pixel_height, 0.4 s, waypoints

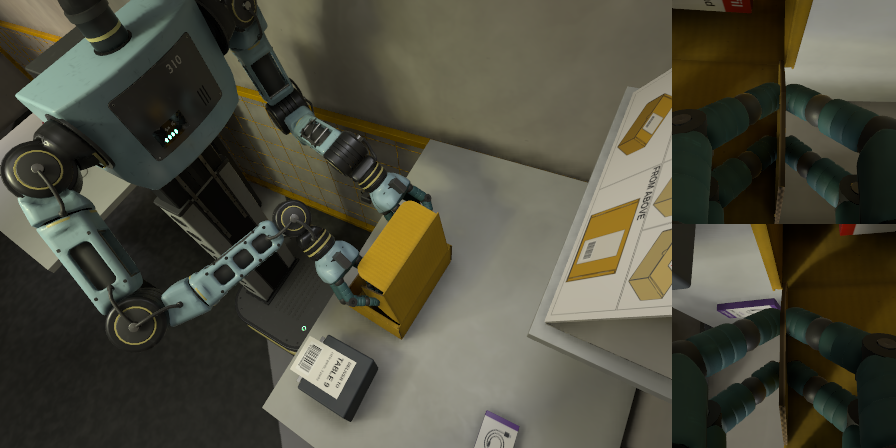R -88 711 284, 56 67 -49, 66 -1 75, 0, tips 19 -6 127, 19 6 128, -19 6 129, -19 -6 128. L 28 712 437, 62 67 -41, 54 1 84, 0, tips 18 5 128, 19 -7 129, -19 -9 130, -19 3 129. Base. Camera 854, -19 82 54, 98 22 0

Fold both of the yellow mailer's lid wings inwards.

R365295117475499467500t500520488i500467474m500465471r500534473 L414225118475501466500t500479486i500535472m500537472r500463466 B500500500
